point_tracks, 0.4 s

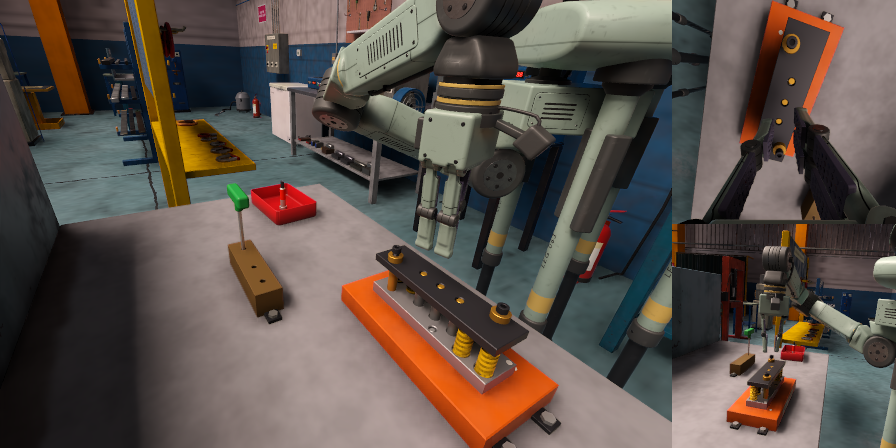R 131 12 406, -3 90 44, -68 30 -66, 22. Base. Camera 364, 3 -89 -45
0: (460.2, 134.8, 0.353)
1: (448.6, 227.8, 0.419)
2: (432.9, 238.7, 0.392)
base: (0.000, 0.000, 0.000)

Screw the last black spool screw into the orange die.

0: (433.4, 131.7, 0.375)
1: (412.8, 218.3, 0.447)
2: (425.0, 232.5, 0.410)
